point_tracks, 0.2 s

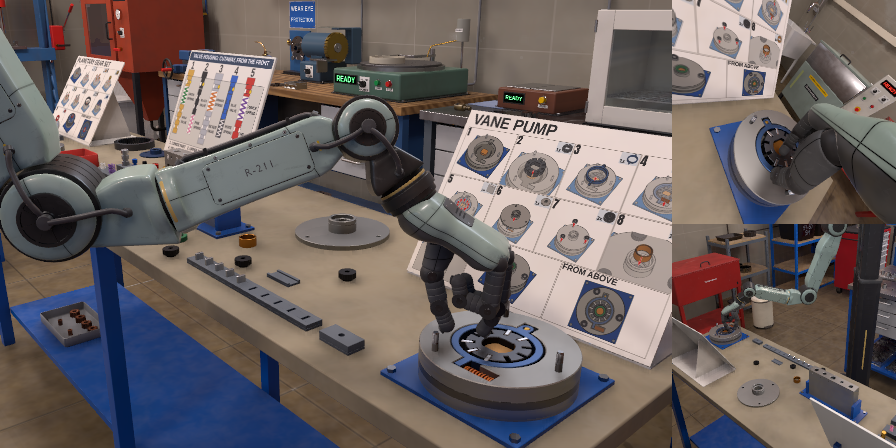R 157 117 788, 1 95 31, 96 8 -28, 13, tips 19 33 149, 21 77 151, 8 53 84, -13 48 78. Base. Camera 430, 0 -95 -31
0: (471.0, 225.6, 0.750)
1: (451.7, 318.5, 0.792)
2: (479.4, 321.8, 0.783)
3: (0.019, 0.033, 0.149)
4: (0.021, 0.077, 0.151)
5: (0.008, 0.053, 0.084)
6: (-0.013, 0.048, 0.078)
base: (0.000, 0.000, 0.000)

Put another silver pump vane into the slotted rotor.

0: (453.6, 206.4, 0.760)
1: (436.3, 299.5, 0.802)
2: (461.8, 301.7, 0.795)
3: (0.019, 0.035, 0.149)
4: (0.020, 0.077, 0.150)
5: (0.008, 0.053, 0.087)
6: (-0.013, 0.048, 0.080)
